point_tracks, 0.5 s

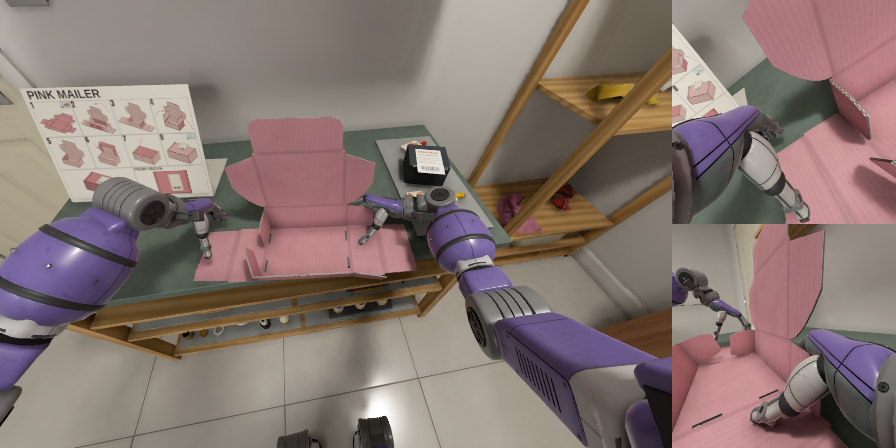R 45 6 627, -69 65 32, -66 -75 12, 83, tips 31 1 125, 20 100 125, 4 97 125, -12 94 122. L -298 26 578, 4 69 72, 5 72 -69, 96, tips 15 12 123, 21 -106 124, 4 -107 125, -13 -107 122. Base. Head -9 52. Camera 1268, 0 -62 -78
0: (385.4, 194.1, 0.588)
1: (364.5, 239.5, 0.621)
2: (339.1, 210.9, 0.633)
3: (0.031, 0.001, 0.125)
4: (0.020, 0.100, 0.125)
5: (0.004, 0.097, 0.125)
6: (-0.012, 0.094, 0.122)
10: (190.7, 196.3, 0.491)
11: (206.9, 252.6, 0.538)
12: (221.3, 217.1, 0.618)
13: (0.015, 0.012, 0.123)
14: (0.021, -0.106, 0.124)
15: (0.004, -0.107, 0.125)
16: (-0.013, -0.107, 0.122)
base: (0.000, 0.000, 0.000)
head: (-0.149, 0.902)

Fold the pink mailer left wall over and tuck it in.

0: (385.2, 196.8, 0.591)
1: (365.0, 242.4, 0.625)
2: (338.4, 212.4, 0.636)
3: (0.015, -0.005, 0.124)
4: (0.021, 0.098, 0.126)
5: (0.004, 0.098, 0.125)
10: (200.6, 205.1, 0.516)
11: (211.0, 259.4, 0.557)
12: (224.3, 225.4, 0.641)
15: (0.005, -0.107, 0.125)
